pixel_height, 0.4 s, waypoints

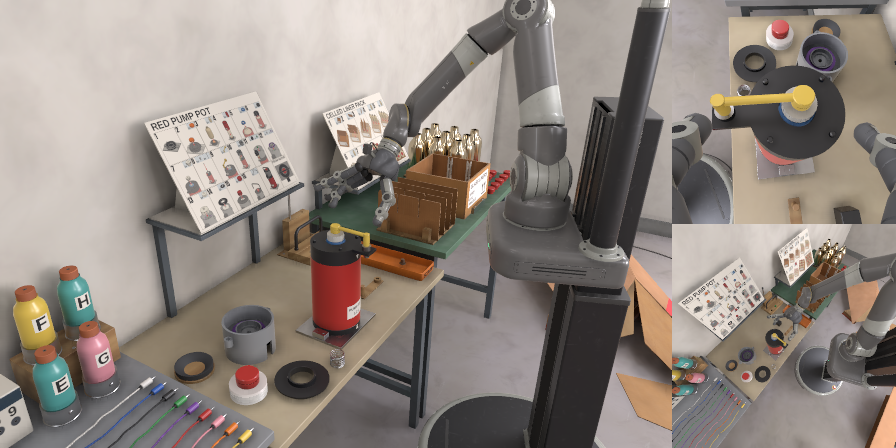R 47 586 1337, -48 73 -49, -75 -5 66, 127, tips 0 -76 176, 30 125 157, 0 74 178, -30 125 157. Base. Camera 930, 0 42 91, 100 1 0

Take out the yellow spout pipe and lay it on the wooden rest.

R351210351540491467501t500500500i500500500m500500500r500499501
